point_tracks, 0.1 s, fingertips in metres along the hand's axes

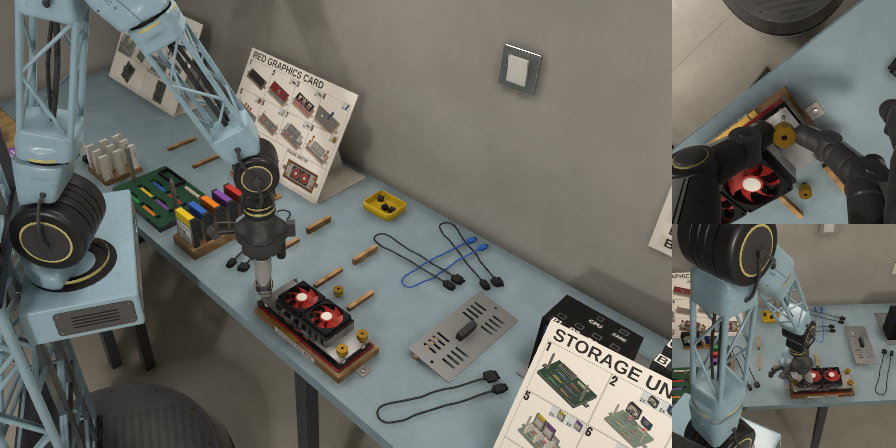R -143 118 1312, 0 79 61, -6 -61 79, 16, tips 0 -21 176, 30 96 176, 0 19 178, -30 95 176. Base. Camera 983, 0 -79 -61
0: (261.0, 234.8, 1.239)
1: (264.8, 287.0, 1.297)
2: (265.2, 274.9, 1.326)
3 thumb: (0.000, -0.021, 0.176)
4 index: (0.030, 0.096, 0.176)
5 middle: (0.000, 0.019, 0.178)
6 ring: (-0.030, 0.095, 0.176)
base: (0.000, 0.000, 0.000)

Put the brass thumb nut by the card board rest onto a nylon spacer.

0: (261.1, 236.9, 1.242)
1: (265.1, 286.3, 1.306)
2: (265.2, 279.1, 1.323)
3 thumb: (0.000, -0.014, 0.173)
5 middle: (0.000, 0.007, 0.174)
